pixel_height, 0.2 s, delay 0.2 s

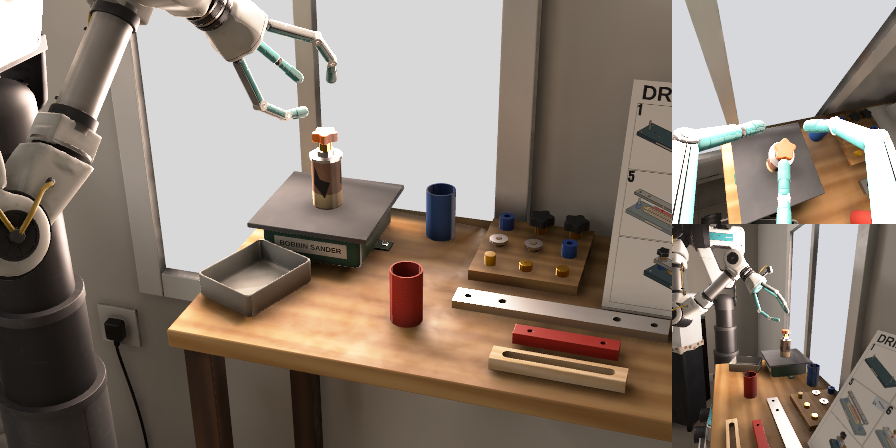R -56 535 1402, 53 70 48, 51 19 -84, 53, tips 0 -33 200, 29 17 200, -29 17 200. Camera 777, -2 47 88, 100 3 0

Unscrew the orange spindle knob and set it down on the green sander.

R314097226481503524474t500508498i490494498m510494498
